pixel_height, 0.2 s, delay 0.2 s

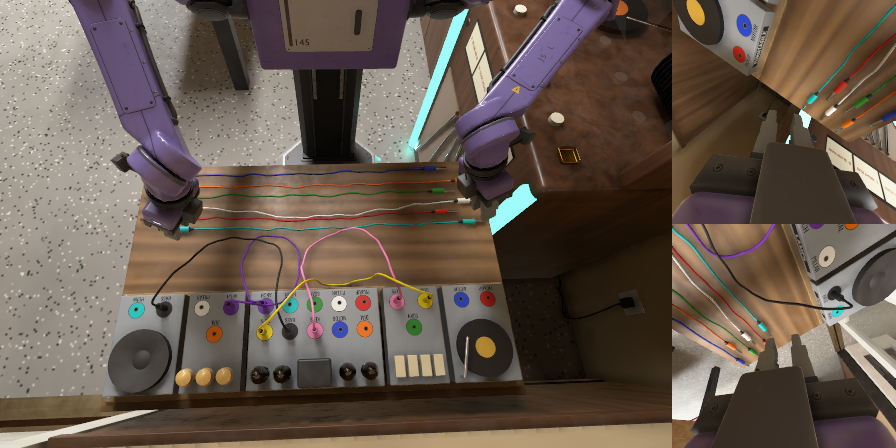R -295 625 243, -30 95 -9, -28 -18 -94, 22. L 306 631 288, 33 92 -22, -31 32 89, 22. Base. Camera 802, 1 93 37, 100 -2 0

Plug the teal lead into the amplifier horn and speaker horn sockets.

R174217085525472553500 L474209079544520451500 B500500500
